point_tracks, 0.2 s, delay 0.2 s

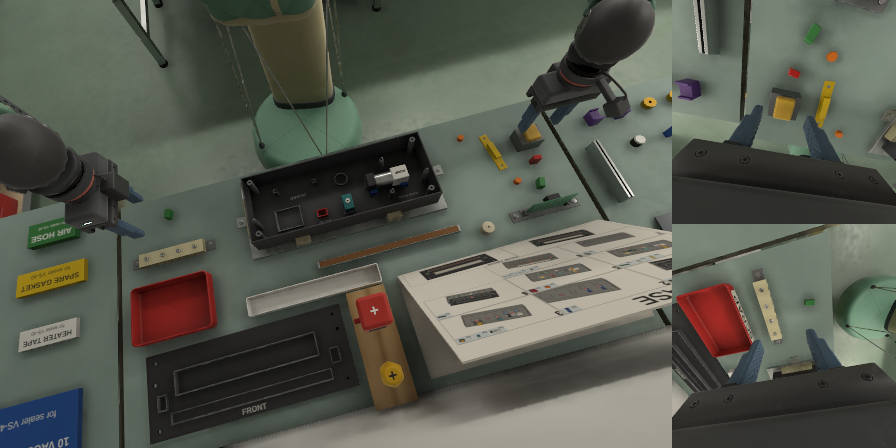R -360 -16 590, 9 34 94, -24 -91 35, 60. L 415 -208 669, 8 34 94, -97 24 0, 58. Camera 665, -8 -34 -94
0: (79.0, 184.1, 0.477)
1: (134.4, 234.7, 0.576)
2: (133.1, 194.5, 0.604)
10: (574.7, 75.8, 0.557)
11: (520.7, 125.1, 0.669)
12: (557.9, 115.8, 0.669)

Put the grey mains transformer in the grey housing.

0: (78.9, 184.3, 0.477)
1: (134.4, 234.7, 0.576)
2: (133.0, 194.6, 0.604)
10: (571.2, 79.4, 0.566)
11: (516.8, 128.0, 0.678)
12: (557.1, 117.8, 0.678)
